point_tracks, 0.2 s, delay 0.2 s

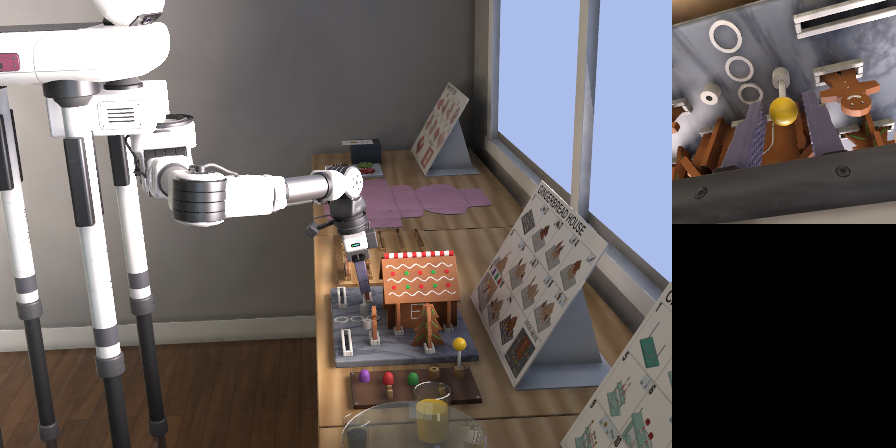R 59 125 1770, 20 93 30, -3 -30 95, 34. Base. Camera 1529, -4 -95 -30
0: (351.7, 229.2, 1.733)
1: (363.9, 287.1, 1.744)
2: (362.2, 277.7, 1.795)
base: (0.000, 0.000, 0.000)

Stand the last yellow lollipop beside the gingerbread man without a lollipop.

0: (350.8, 206.7, 1.717)
1: (363.1, 265.3, 1.727)
2: (361.5, 256.4, 1.779)
